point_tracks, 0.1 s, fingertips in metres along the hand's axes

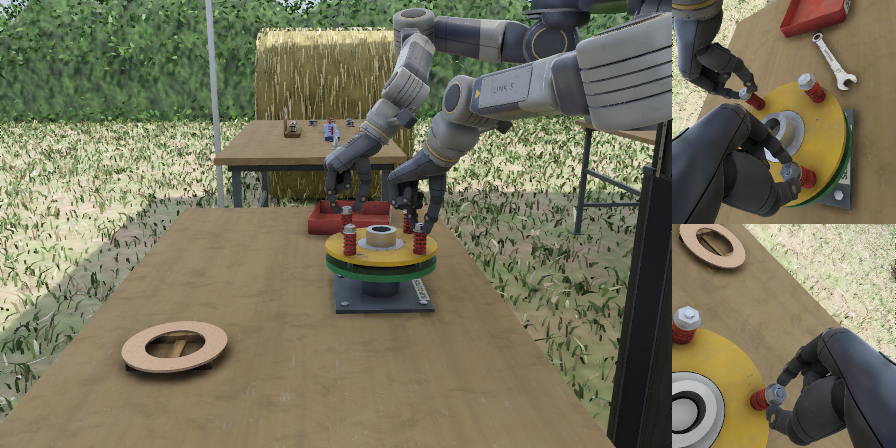R 20 -33 1086, 0 96 28, -98 6 -19, 11, tips 14 29 124, 16 65 125, 7 45 63, -10 43 56, -22 42 51. L 142 -1 974, 1 96 28, 58 22 -78, 5, tips 14 -32 124, 16 -61 125, 7 -44 69, -10 -41 62, -21 -40 56. Base. Camera 424, -1 -96 -28
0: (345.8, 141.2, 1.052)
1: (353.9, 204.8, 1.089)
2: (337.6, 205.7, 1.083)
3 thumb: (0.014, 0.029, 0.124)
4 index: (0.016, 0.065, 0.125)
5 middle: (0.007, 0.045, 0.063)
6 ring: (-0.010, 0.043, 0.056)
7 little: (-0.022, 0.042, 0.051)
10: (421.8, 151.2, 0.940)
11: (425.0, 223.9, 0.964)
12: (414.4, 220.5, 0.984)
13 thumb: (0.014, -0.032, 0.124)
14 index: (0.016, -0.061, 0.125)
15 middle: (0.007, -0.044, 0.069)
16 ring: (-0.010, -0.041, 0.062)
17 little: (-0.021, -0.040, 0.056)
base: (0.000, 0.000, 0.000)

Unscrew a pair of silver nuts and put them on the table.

0: (345.7, 141.2, 1.051)
1: (354.0, 205.6, 1.082)
2: (337.4, 205.0, 1.087)
4 index: (0.016, 0.064, 0.125)
7 little: (-0.021, 0.042, 0.051)
10: (422.9, 152.0, 0.941)
11: (426.0, 223.9, 0.969)
12: (415.2, 222.1, 0.980)
13 thumb: (0.018, -0.039, 0.123)
14 index: (0.017, -0.054, 0.123)
15 middle: (0.006, -0.044, 0.070)
16 ring: (-0.010, -0.041, 0.061)
